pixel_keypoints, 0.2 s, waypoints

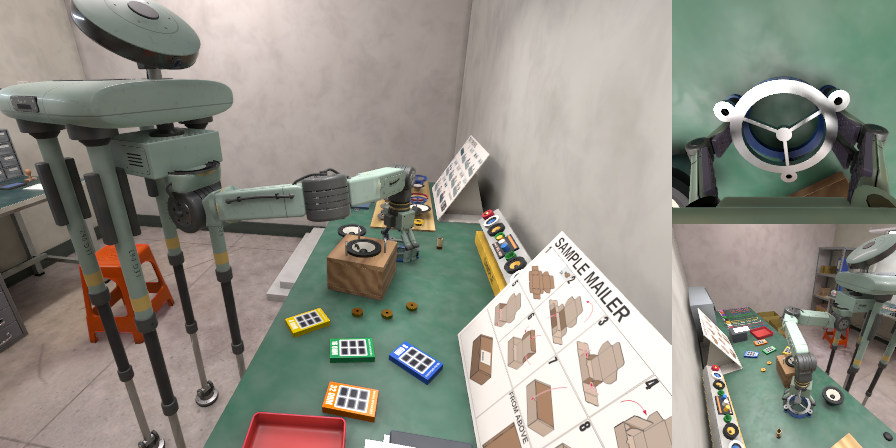R 195 88 1111, 2 92 39, 52 33 -79, 104. Base. Camera 533, -2 -92 -40

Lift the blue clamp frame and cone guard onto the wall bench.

R562488500545528506575554494
